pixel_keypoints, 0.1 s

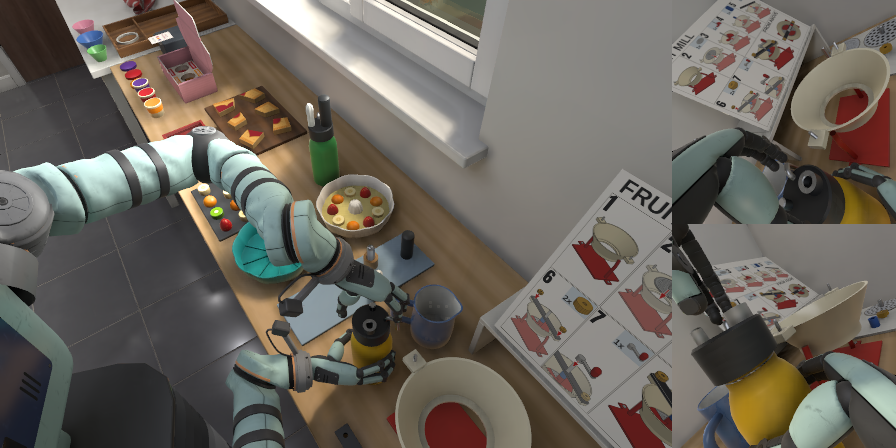R 62 205 740, 67 -42 62, 74 48 -48, 61, tips 13 4 104, 18 77 105, 4 78 105. L 52 136 655, 5 64 77, -100 -2 9, 69, tips 13 2 104, 18 -80 105, 3 -80 106. Base. Camera 1594, -7 -65 -76

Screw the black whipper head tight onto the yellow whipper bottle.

R487744500520659495551694505t502542489i499471497m500483498 L534569510507652488562619527t500500500i500500500m500501500 B500500500
